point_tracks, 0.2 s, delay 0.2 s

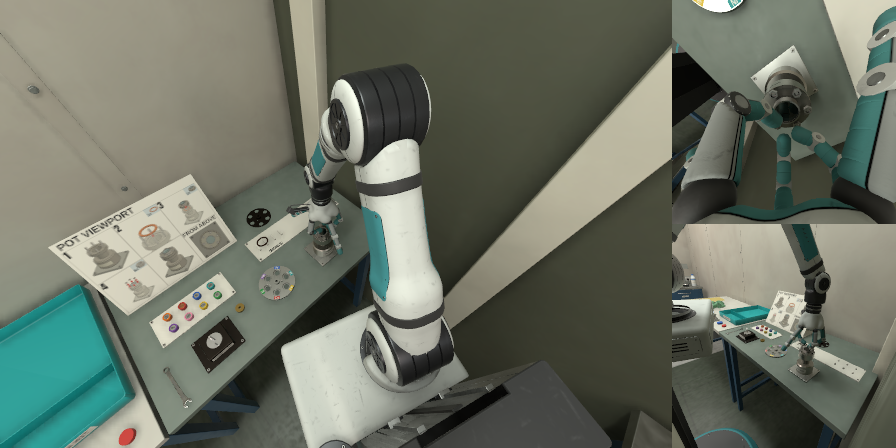R -43 15 911, 1 60 80, 69 -58 43, 18, tips 0 -17 133, 112 -36 129, 10 14 133, -10 13 133, -112 -37 129. Camera 885, 0 -60 -80
0: (321.0, 204.8, 0.815)
1: (318.8, 230.5, 0.902)
2: (326.4, 224.1, 0.919)
3: (0.000, -0.017, 0.133)
4: (0.112, -0.036, 0.129)
5: (0.010, 0.014, 0.133)
6: (-0.010, 0.013, 0.133)
7: (-0.112, -0.037, 0.129)

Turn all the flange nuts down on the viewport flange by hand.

0: (318.9, 203.7, 0.813)
1: (316.6, 229.8, 0.900)
2: (324.7, 223.0, 0.918)
3: (0.000, -0.019, 0.135)
4: (0.111, -0.036, 0.130)
5: (0.012, 0.016, 0.135)
6: (-0.011, 0.016, 0.135)
7: (-0.111, -0.036, 0.130)
